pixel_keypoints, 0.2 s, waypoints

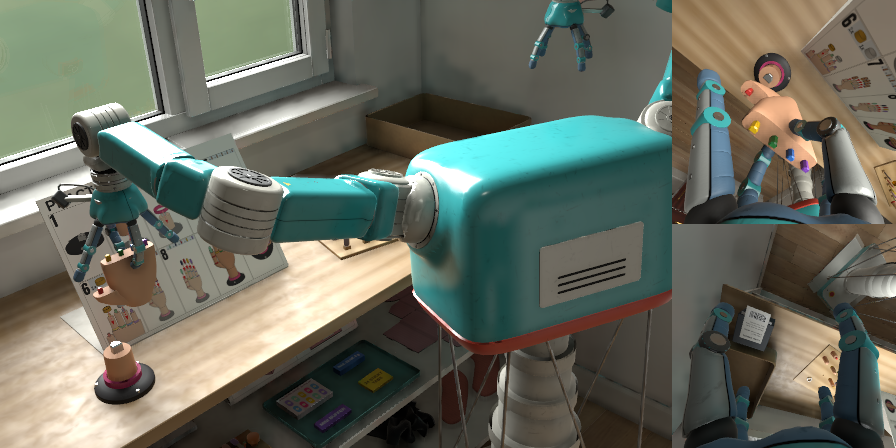R 497 -365 1660, 6 89 46, -93 21 -28, 126, tips 0 -73 123, 72 0 123, 0 72 123, -72 0 123. L -329 54 1193, 6 90 44, -68 -29 68, 20, tips 0 16 121, 84 0 118, 0 -18 122, -84 0 118. Base. Camera 797, -7 -89 -46

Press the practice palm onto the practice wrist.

R726170500 L258471488269571484277579492t500469475i500500500m500543458r499500500 B500500500
